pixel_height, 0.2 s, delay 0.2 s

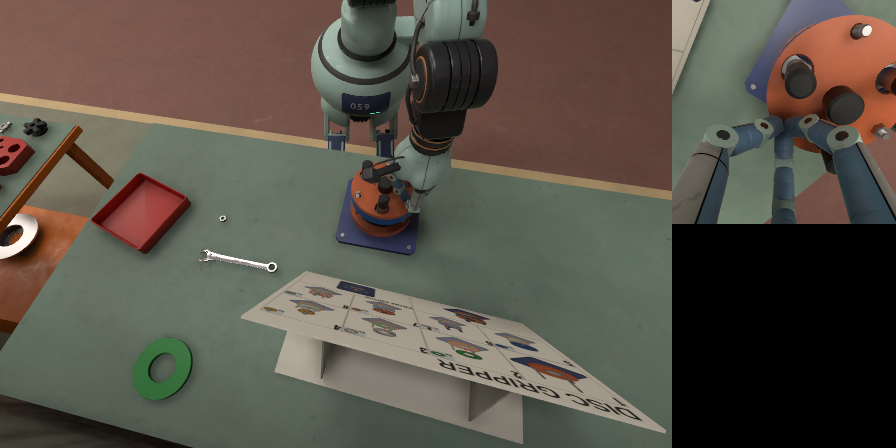R 127 488 316, 0 100 0, 13 0 99, 2, tips 0 -10 146, 7 5 146, -8 4 146. Base. Camera 614, -2 88 48, 100 2 0

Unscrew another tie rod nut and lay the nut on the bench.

R409199122500494500518t500491501i509505501m492505501 B500500500
